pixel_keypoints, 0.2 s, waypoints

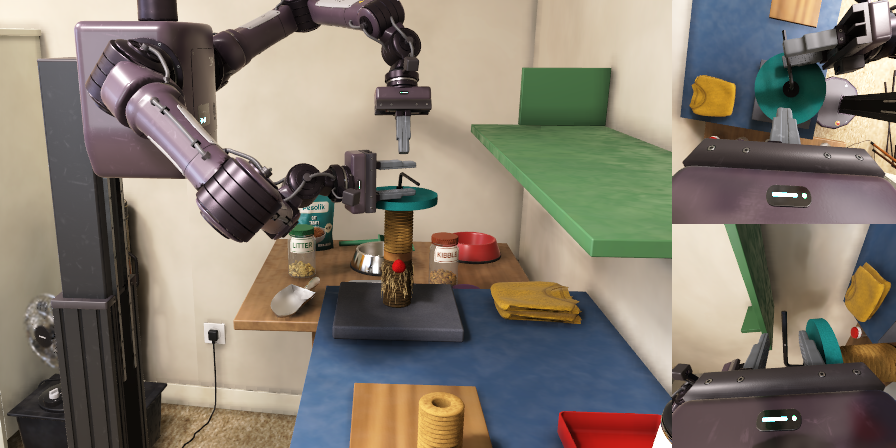R 136 -87 1281, 95 -9 29, 1 96 26, 42. L 136 -155 1365, 2 99 -12, -100 1 -3, 0. Base. Camera 556, 0 -96 -26

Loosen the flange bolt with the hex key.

R510437500 L564299500561385500571384500 B500500500
